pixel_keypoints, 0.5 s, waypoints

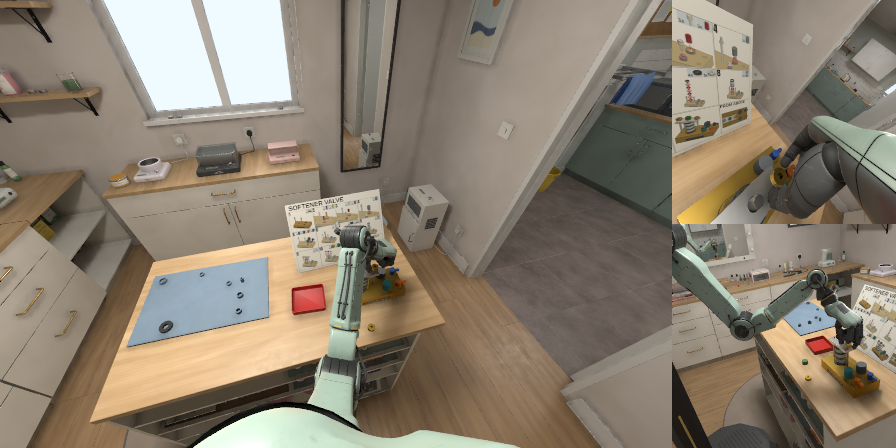R 145 152 874, 1 74 67, 82 -38 41, 20, tips 20 28 149, 20 83 150, 8 53 89, -13 49 80. Camera 860, -1 -75 -67

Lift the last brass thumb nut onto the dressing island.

R542527502537563504539558500t500511498i502486498m500500498r500500498
